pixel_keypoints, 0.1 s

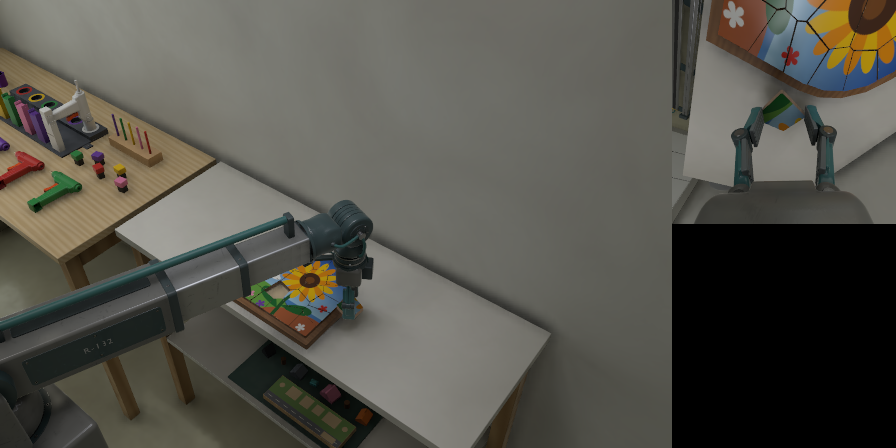R 31 169 1399, 2 75 66, 13 -66 74, 53. Base. Camera 1116, -2 -75 -66

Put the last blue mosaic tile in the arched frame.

R476541521477615522480583518
